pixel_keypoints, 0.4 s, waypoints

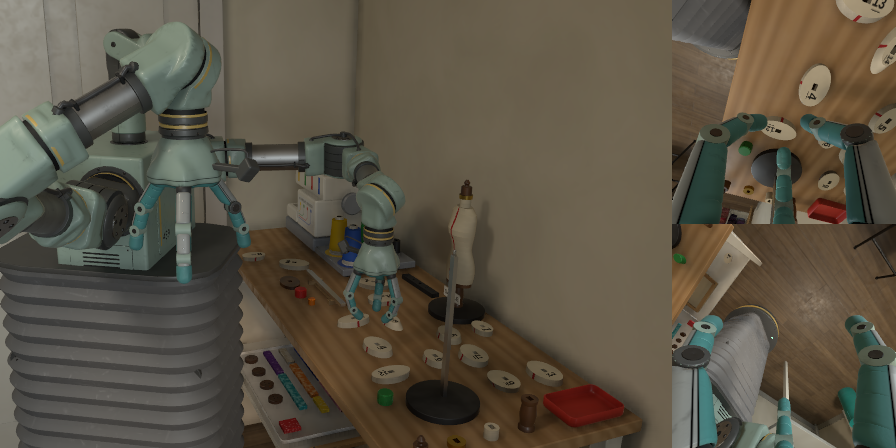R -191 33 894, -2 96 29, -79 16 -59, 142, tips 0 -82 147, 71 41 147, -71 41 147. L 77 177 1396, -4 95 30, 24 -28 93, 44, tips 0 30 147, 26 -15 147, -26 -15 146. Base. Camera 696, 3 -96 -29

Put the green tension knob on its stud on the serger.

R349401500t500500500i500500500m500500500 L556639406558715410545740406i500500500m500500501 B500500500
